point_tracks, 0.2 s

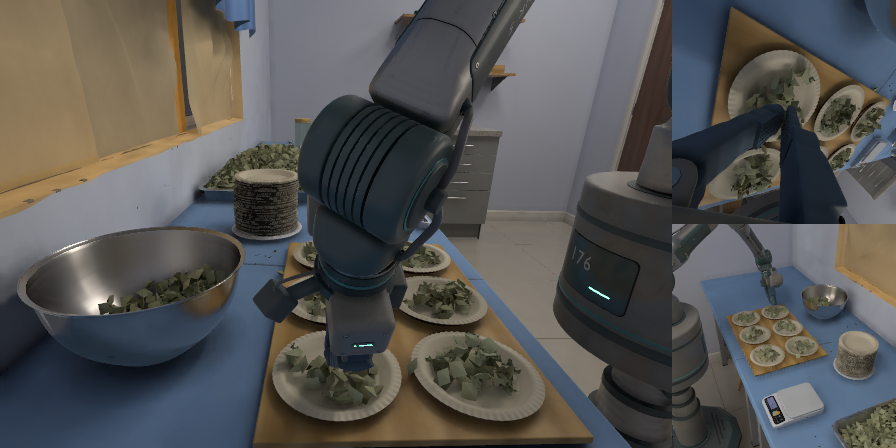R 4 136 420, -8 69 72, -11 -72 68, 3. Base. Camera 342, 3 -94 -33
0: (351.2, 283.0, 0.334)
1: (340.2, 355.0, 0.412)
2: (337.9, 335.4, 0.428)
base: (0.000, 0.000, 0.000)

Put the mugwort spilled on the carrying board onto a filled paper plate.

0: (339.1, 279.2, 0.355)
1: (331.2, 360.4, 0.421)
2: (328.0, 333.5, 0.446)
